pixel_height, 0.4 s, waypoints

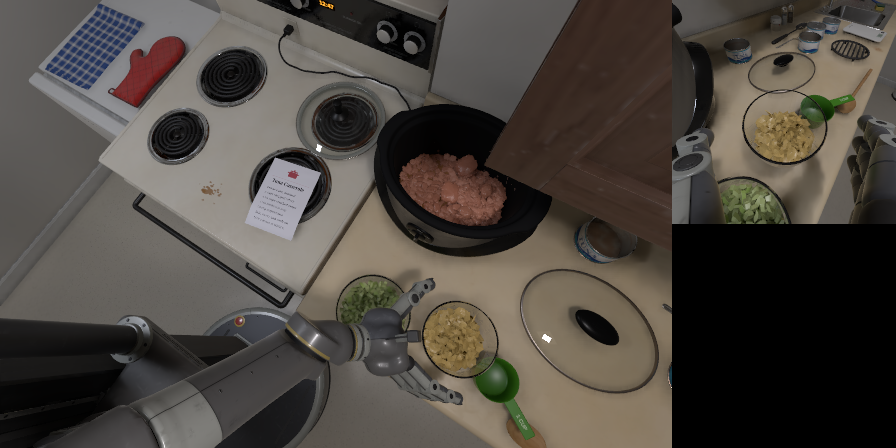R 104 740 3, 79 62 3, 4 0 -100, 152, tips 0 -103 169, 30 102 172, 0 102 172, -30 102 172. Camera 879, -11 94 31, 99 12 0

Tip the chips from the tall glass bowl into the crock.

R451337075500500500500t500500499r500500500
